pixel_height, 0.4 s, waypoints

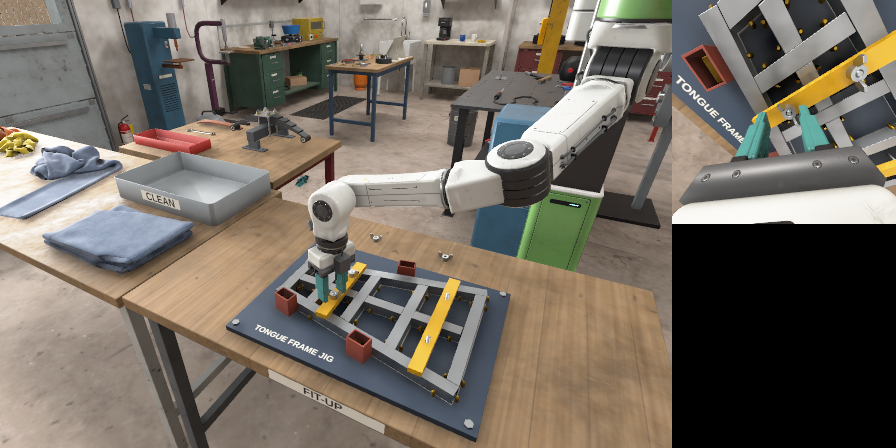R -15 578 695, -1 100 0, 77 1 63, 42. Base. Camera 658, -1 50 87, 100 1 0

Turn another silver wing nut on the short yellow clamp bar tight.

R326299078500494499500
